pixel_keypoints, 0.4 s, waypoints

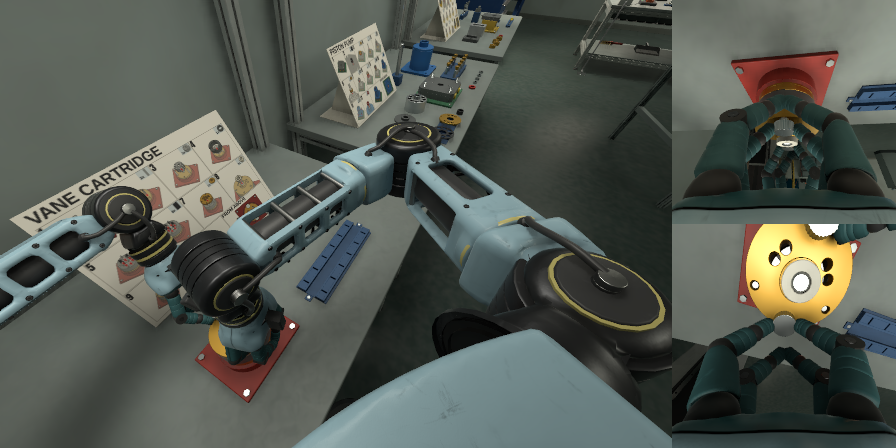R -123 192 440, 0 65 76, 20 -75 63, 17, tips 19 -16 130, 19 17 130, -19 6 130, -19 -4 131. L -230 154 485, 38 78 49, 59 -61 52, 0, tips 19 5 129, 19 -4 130, -19 -17 131, -19 17 130. Base. Camera 574, 0 -65 -76

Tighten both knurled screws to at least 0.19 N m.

R407627499423679511429659489t500524489i497464478m500467475r500534473 L344539523384613502373623508t500479487i500533475m500537478r500464478 B500500500
